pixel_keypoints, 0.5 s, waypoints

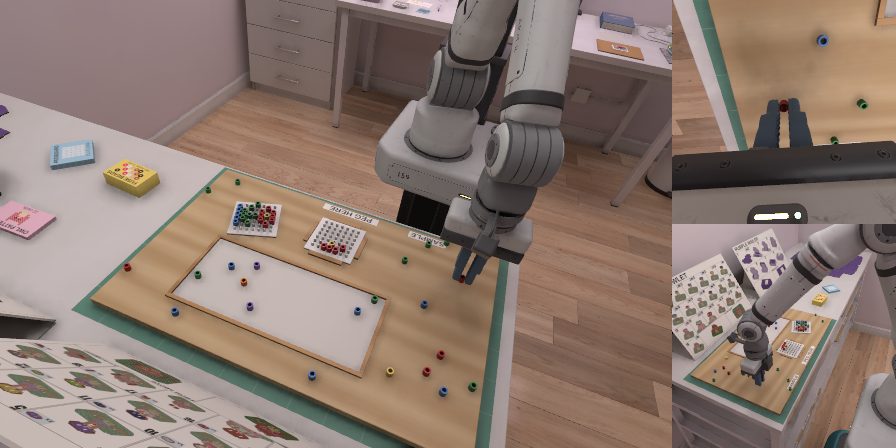R 201 77 631, -9 71 69, -92 -32 21, 9. Camera 528, 8 -72 -69

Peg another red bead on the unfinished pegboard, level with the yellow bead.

R534427548530518542517511541
